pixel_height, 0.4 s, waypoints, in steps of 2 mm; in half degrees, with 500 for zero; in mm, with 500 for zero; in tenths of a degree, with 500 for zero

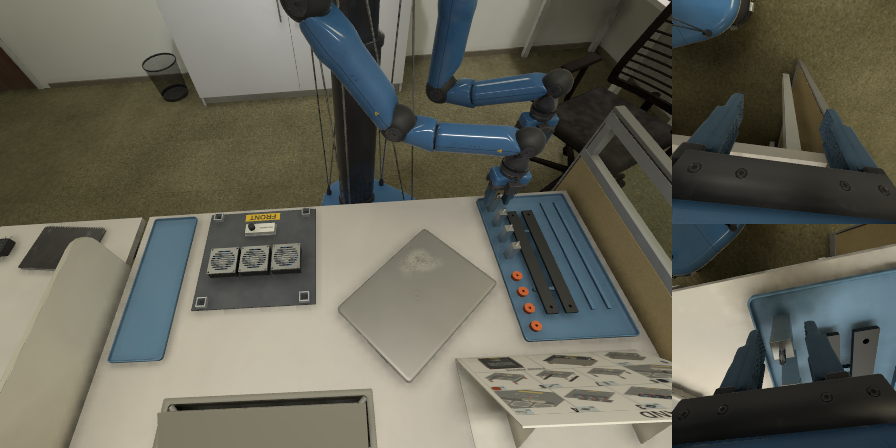R 433 794 610, 0 100 0, 100 0 3, 44. L 571 776 809, 2 100 -2, 100 -2 4, 83. Base. Camera 1598, -5 83 56, 100 6 0

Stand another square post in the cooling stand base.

R495199402500500500460 L524146411500500500461 B500500500
